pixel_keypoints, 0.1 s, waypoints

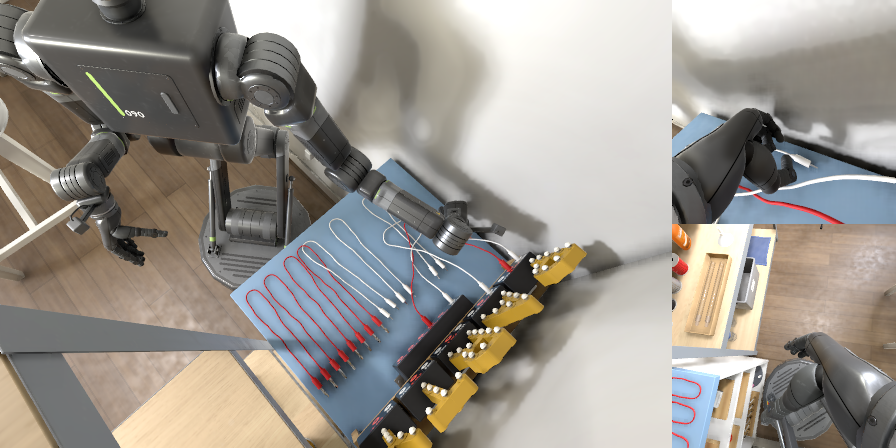R -467 60 838, 66 37 65, -70 62 36, 96, tips 15 -12 123, 21 106 124, 4 106 125, -13 107 122, -28 104 102. L 372 -1 980, 39 36 85, -8 93 -35, 11, tips 17 -29 107, 18 -65 108, 6 -43 74, -10 -40 66, -22 -39 59. Base. Camera 940, 3 -35 -94

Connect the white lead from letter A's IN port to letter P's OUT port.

R261509500t500500500i500500500m500500500r500500500l500500500 L621475504624508502624490505t500501500i500500500m500500500r500500500l501500499 B500500500
